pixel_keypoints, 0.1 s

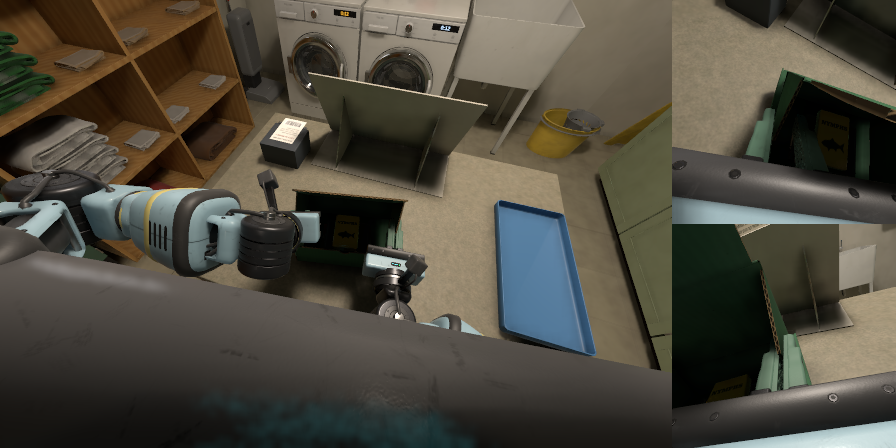R 129 4 544, 18 -80 57, 98 19 -5, 2. L -78 -18 533, 7 -22 97, 100 1 -7, 22. Base. Head 11 57. Camera 570, 0 -55 -83

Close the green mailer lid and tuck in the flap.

R555576502554501503561503504 L444507447470487460450487459 B500500500
